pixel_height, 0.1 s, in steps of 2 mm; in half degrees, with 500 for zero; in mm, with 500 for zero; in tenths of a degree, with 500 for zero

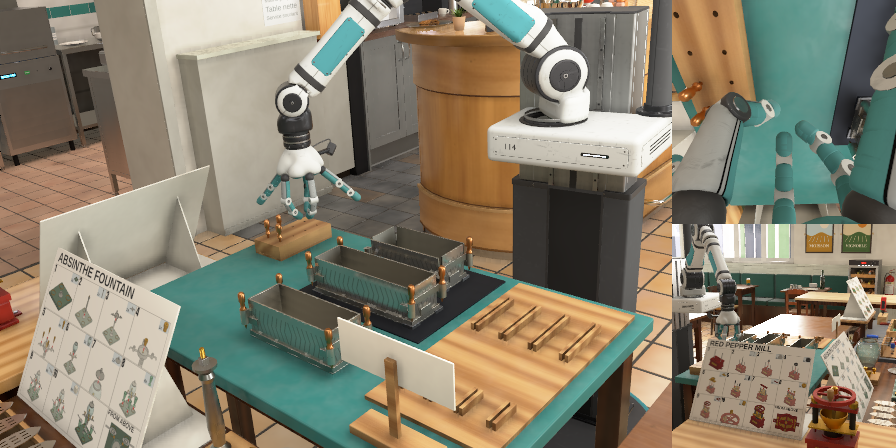R -117 536 1461, 1 100 0, -16 0 -99, 24, tips 0 -20 147, 113 -37 129, 12 16 146, -11 16 147, -113 -37 129. Base. Camera 1497, -3 37 93, 100 9 0

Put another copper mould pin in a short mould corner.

R284209479500509501501t500500500i500500500m500500500r500500500l501500500 B500500500
